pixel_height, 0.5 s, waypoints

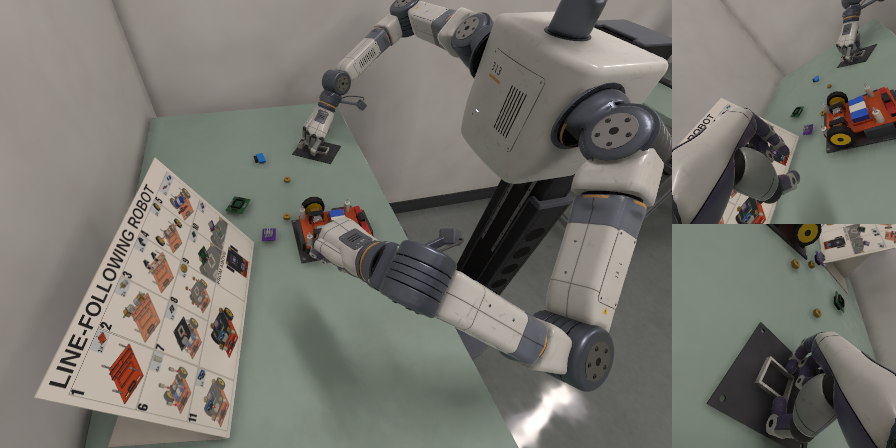R -38 657 943, -19 98 8, -33 1 -94, 18, tips 16 23 107, 17 68 107, 6 44 69, -10 40 61, -21 40 56. L 21 470 356, -21 94 27, 56 34 -75, 11, tips 15 -29 124, 15 -66 126, 6 -43 75, -10 -40 65, -21 -39 59. Base. Camera 657, 3 73 68, 100 -4 0

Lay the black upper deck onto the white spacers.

R316147013500502500485t501507498i502491497m500500495r500501496l500500497 L337255196500500500501t500500500i500500500m500500500r500500500l500499499 B500500500
